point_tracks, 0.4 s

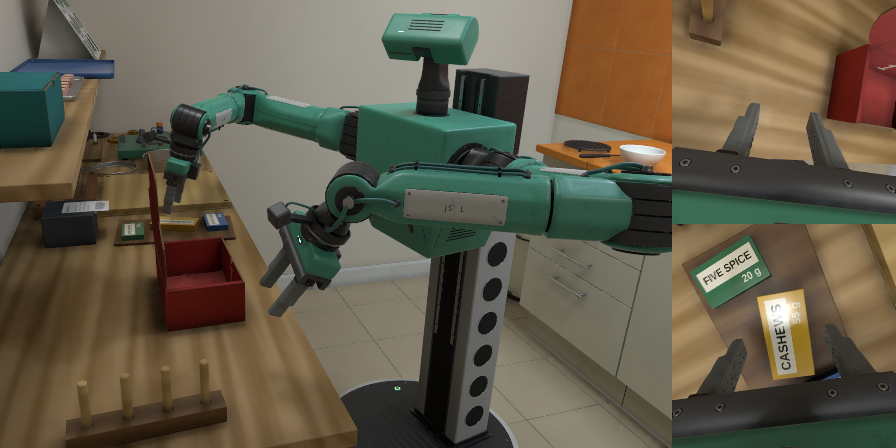R -402 -52 1453, -29 90 32, 0 -34 94, 82. L -94 105 888, -57 72 40, -31 -64 70, 49. Base. Camera 538, 4 -94 -34
0: (181.6, 156.1, 1.415)
1: (165.8, 208.3, 1.405)
2: (176.5, 195.8, 1.501)
10: (317.4, 236.4, 0.840)
11: (267.2, 276.7, 0.912)
12: (278.2, 310.1, 0.863)
base: (0.000, 0.000, 0.000)

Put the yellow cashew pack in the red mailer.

0: (182.6, 171.1, 1.428)
1: (167.1, 222.4, 1.422)
2: (177.5, 209.9, 1.512)
10: (317.3, 236.6, 0.840)
11: (267.1, 276.9, 0.912)
12: (278.1, 310.3, 0.863)
